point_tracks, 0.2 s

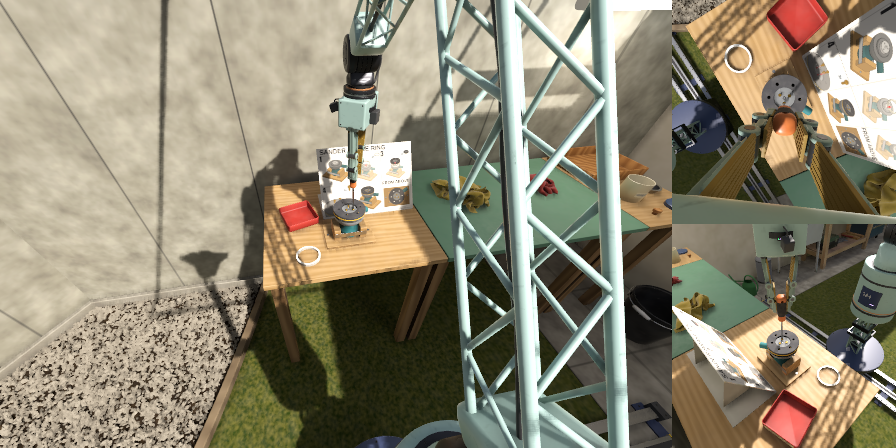R 65 -183 902, 0 75 67, 40 -61 68, 31. Base. Camera 778, 0 -74 -67
0: (356.0, 135.2, 0.822)
1: (351.4, 172.9, 0.885)
2: (356.7, 165.8, 0.920)
base: (0.000, 0.000, 0.000)

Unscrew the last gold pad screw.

0: (355.9, 135.8, 0.824)
1: (354.1, 173.0, 0.888)
2: (354.0, 166.6, 0.919)
